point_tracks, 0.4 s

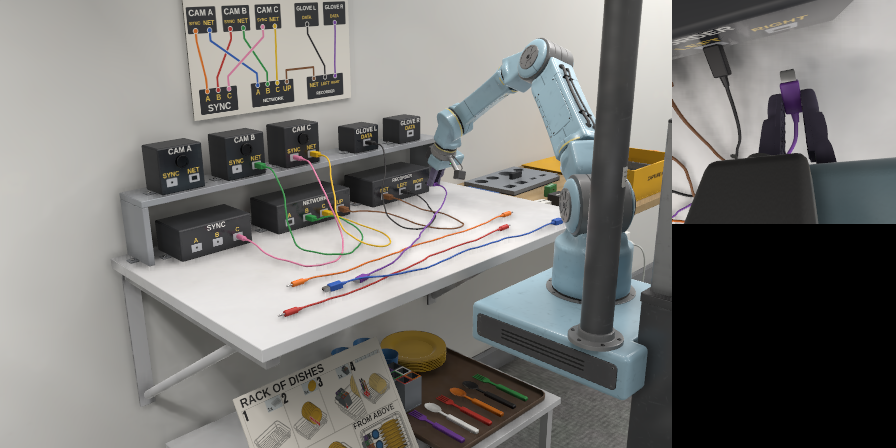R 271 -120 1951, -23 78 58, 76 -22 61, 15. Base. Camera 1401, -4 -95 -30
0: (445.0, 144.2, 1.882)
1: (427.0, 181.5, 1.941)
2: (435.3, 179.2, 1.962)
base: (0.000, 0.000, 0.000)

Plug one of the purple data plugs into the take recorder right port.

0: (439.7, 149.8, 1.902)
1: (423.8, 185.9, 1.966)
2: (428.6, 184.5, 1.978)
